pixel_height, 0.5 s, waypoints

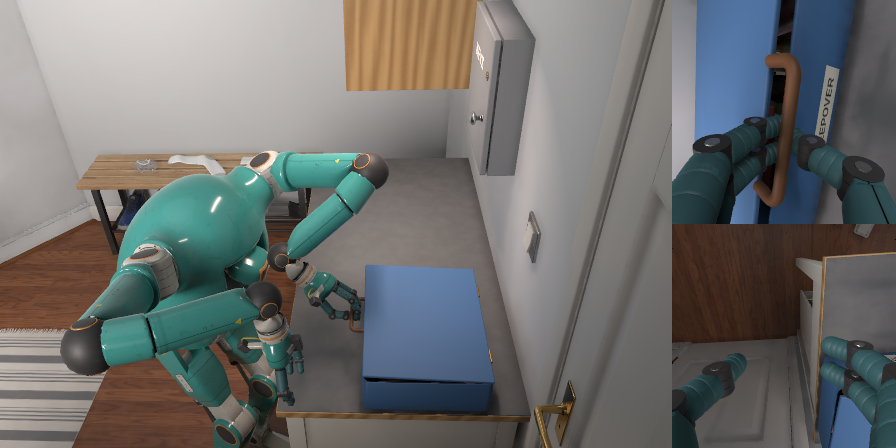R -134 983 790, 14 99 -1, 6 0 100, 60, tips 0 -39 145, 12 38 146, -12 38 146. L -1 1068 1068, 73 65 -21, -67 74 -3, 0, tips 0 7 144, 12 -3 146, -12 -3 145. Base. Camera 1187, -3 59 80, 100 4 0

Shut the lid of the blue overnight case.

R291382204500500500501t500500500i500500500m500500500 L353316107500500501500t500498499i500503499m500501499 B500500500
